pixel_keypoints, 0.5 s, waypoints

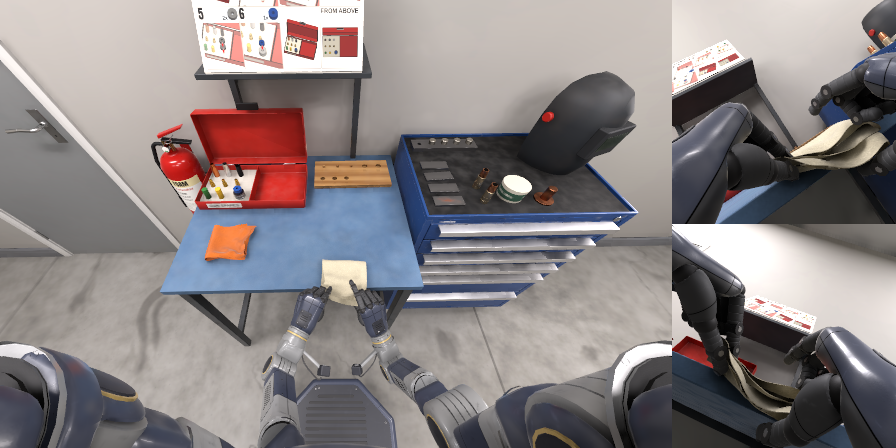R 51 205 749, -46 -63 63, -6 -69 -72, 50, tips 15 3 125, 15 91 126, 6 43 74, -10 40 66, -21 39 60. L -24 203 742, 38 -31 87, -22 89 41, 0, tips 15 -39 126, 17 -54 126, 6 -45 63, -10 -43 56, -22 -42 51. Base. Head 0 52. Camera 1572, 0 -62 -79

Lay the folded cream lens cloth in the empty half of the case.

R541653486518606483518592490t500508500i500493500m500500500r500500500l500500500 L472637500t502481494i502514495m500500500r500500500l500500500 B500500500
